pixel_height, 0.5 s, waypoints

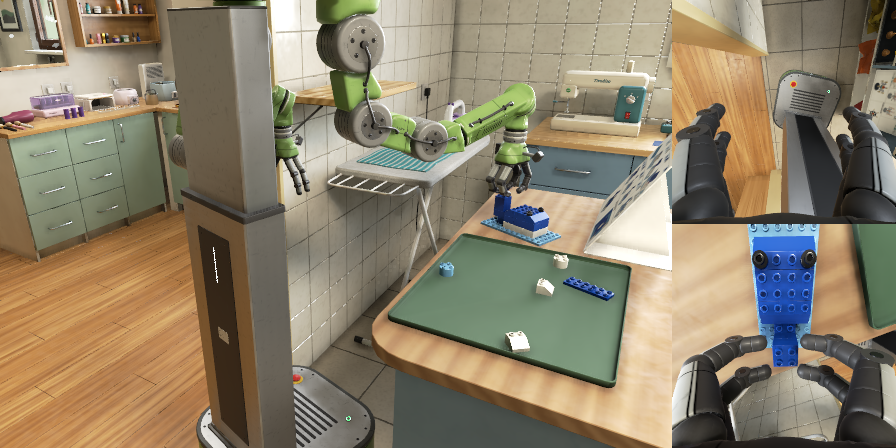R 472 458 1330, 0 100 0, -82 0 -58, 32, tips 18 -24 131, 18 24 131, -18 22 130, -18 -22 130. L -164 471 1479, 0 100 0, 80 0 -59, 126, tips 18 74 147, 18 -74 147, -18 -74 147, -18 74 147. Base. Camera 549, 0 38 93, 100 1 0

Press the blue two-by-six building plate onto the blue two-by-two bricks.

R554218088500497500495t500502500i500498500m500500500r500500500 L284184078500500500500 B500500500
